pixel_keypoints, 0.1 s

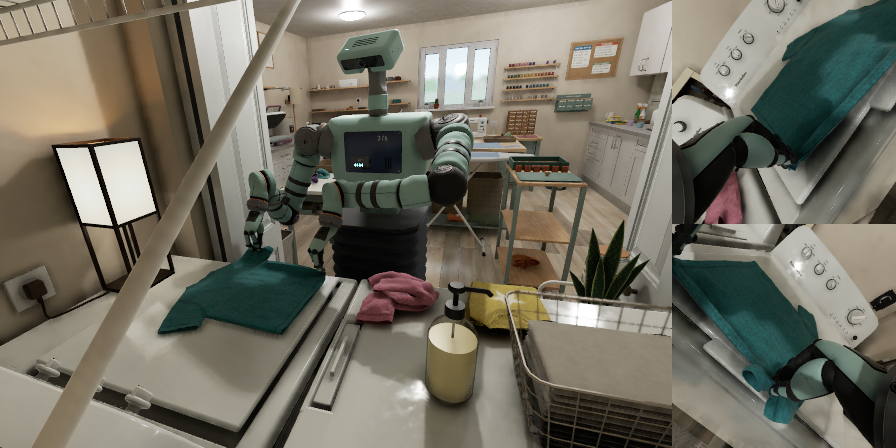R -238 74 996, 8 91 41, -37 41 -83, 0, tips 12 33 105, 18 41 105, 3 41 106. L -42 118 889, 9 91 41, 50 -40 77, 0, tips 11 -43 104, 18 -38 104, 3 -42 105. Base. Camera 470, -6 -93 -35

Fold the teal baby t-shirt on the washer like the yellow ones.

R410478480420530485417535485t507541474i497476485m501484490 L477504487485560491481566492t508465477i497522486m501512493 B500500500
